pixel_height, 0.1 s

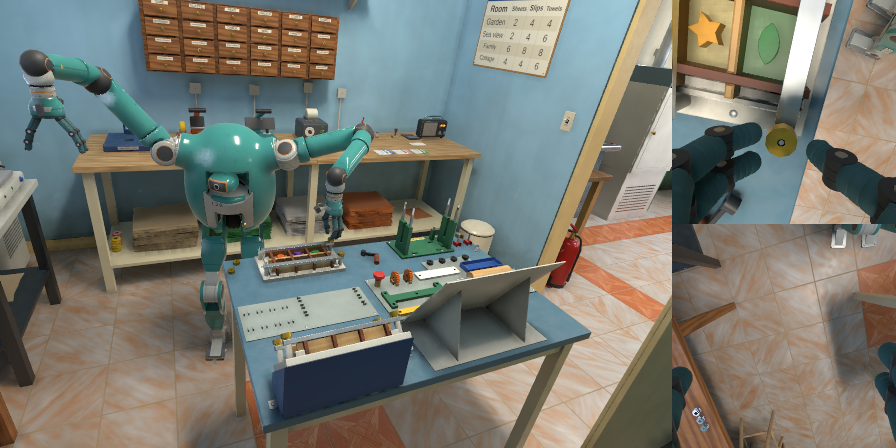R -817 397 1154, 0 100 0, 99 0 17, 126, tips 0 -75 146, 12 74 147, -12 74 147. L 45 713 1327, 0 100 -1, -51 1 86, 31, tips 0 25 145, 12 -23 146, -12 -24 147. Base. Camera 805, 4 45 89, 100 -9 0

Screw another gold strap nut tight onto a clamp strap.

R055146408 L332229114500483500501t500500500i500499500m500500500 B500500500
